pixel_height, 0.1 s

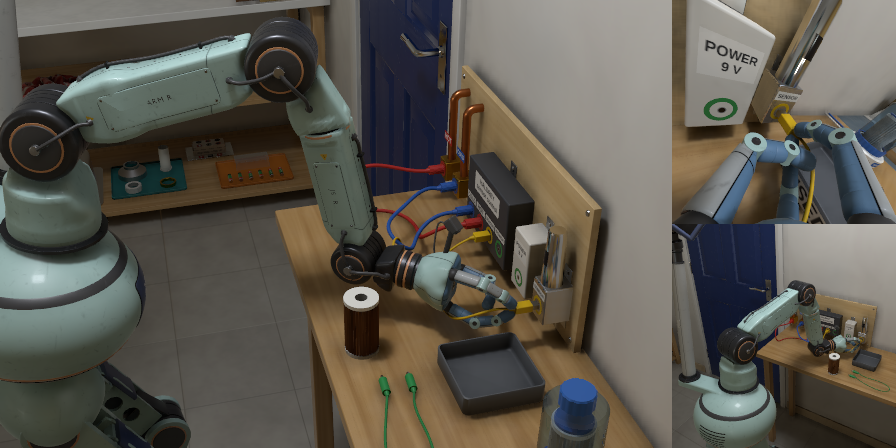R 244 847 1108, 92 10 -38, -38 5 -92, 28, tips 0 26 111, 9 18 145, -10 17 146. Base. Camera 920, -2 53 85, 100 3 0

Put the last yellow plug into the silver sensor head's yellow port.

R513298073500500500486t500500500i497498499m503499499 B500500500
